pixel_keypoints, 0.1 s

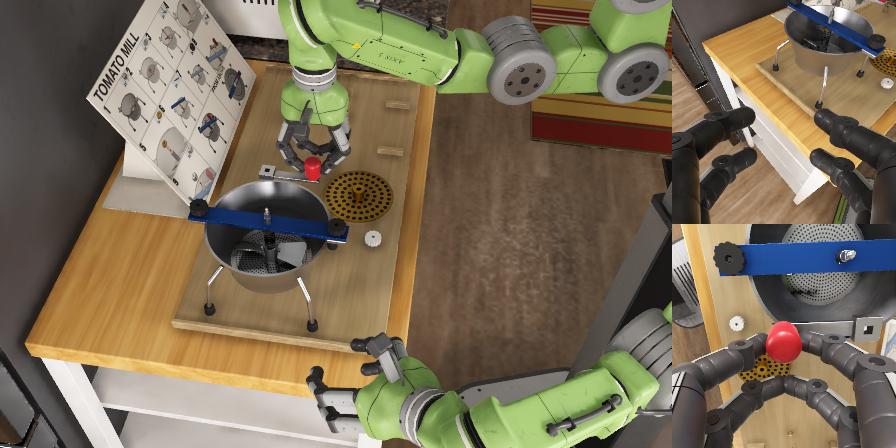R -31 -101 1111, -1 65 76, -98 -15 11, 18, tips 18 -17 146, 18 17 146, -18 5 142, -18 -5 141. L 11 178 877, -51 -11 85, 78 -47 41, 44, tips 18 30 146, 18 -30 146, -18 -30 146, -18 30 146. Base. Camera 1003, 0 -65 -76

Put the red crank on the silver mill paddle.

R481328483490421485475418483t500525488i500463480m500478487r500522487 L567766500529696501485744499t500501500i500500501m500500501r500500501 B500500500
